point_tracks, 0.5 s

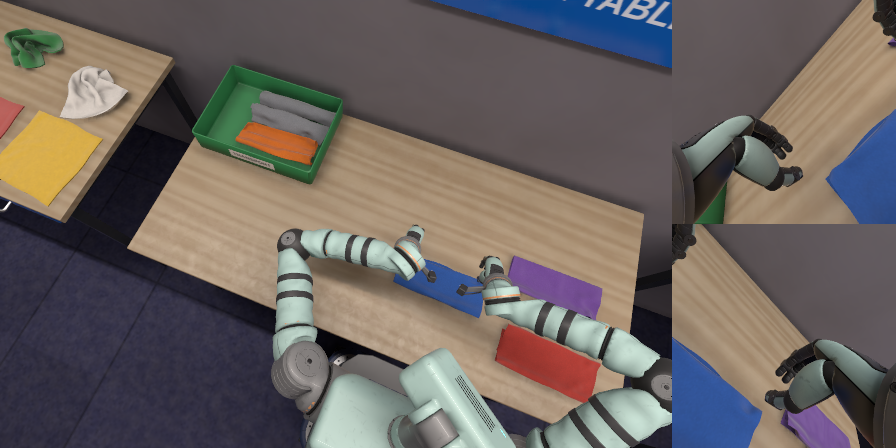R 397 132 1011, 3 30 95, 40 -88 26, 21, tips 13 23 104, 17 57 105, 3 56 105. L 211 55 1038, 2 30 96, -40 88 -26, 22, tips 13 -22 104, 18 -57 105, 3 -57 105. Base. Camera 1122, 0 -34 -94
0: (498.2, 262.9, 0.896)
1: (478.6, 278.3, 1.005)
2: (483.1, 264.6, 1.016)
3: (0.013, 0.023, 0.104)
4: (0.017, 0.057, 0.105)
5: (0.003, 0.056, 0.105)
10: (418.9, 230.7, 0.924)
11: (407.8, 249.2, 1.033)
12: (412.9, 236.0, 1.044)
13: (0.013, -0.022, 0.104)
14: (0.018, -0.057, 0.105)
15: (0.003, -0.057, 0.105)
base: (0.000, 0.000, 0.000)

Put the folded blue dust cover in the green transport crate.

0: (497.0, 262.4, 0.896)
1: (477.6, 278.0, 1.005)
2: (482.2, 264.1, 1.016)
3: (0.013, 0.022, 0.105)
5: (0.004, 0.056, 0.105)
10: (417.7, 230.3, 0.924)
11: (406.9, 248.9, 1.033)
12: (412.0, 235.6, 1.044)
15: (0.003, -0.056, 0.106)
base: (-0.002, -0.014, -0.001)
